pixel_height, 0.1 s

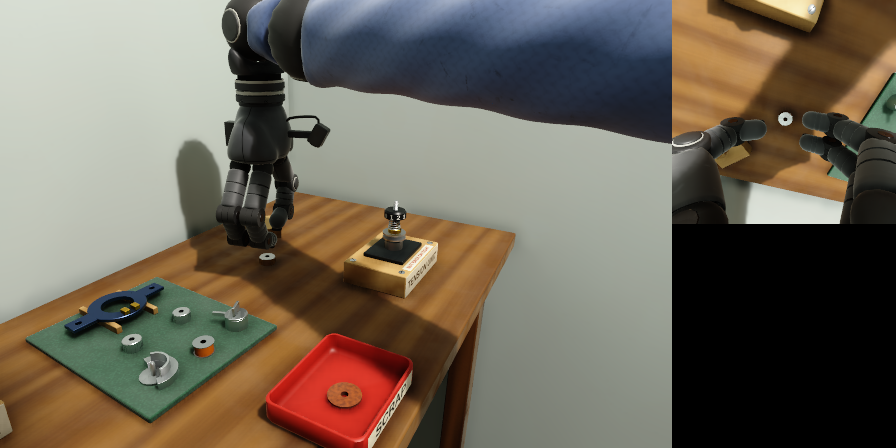R -91 248 585, 0 100 0, -28 0 -96, 40, tips 0 -32 159, 15 30 160, -15 31 160. Base. Camera 289, 0 37 93, 100 -1 0

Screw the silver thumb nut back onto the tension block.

R266243029501500501499t500500500i500500500m500500500 B500500500
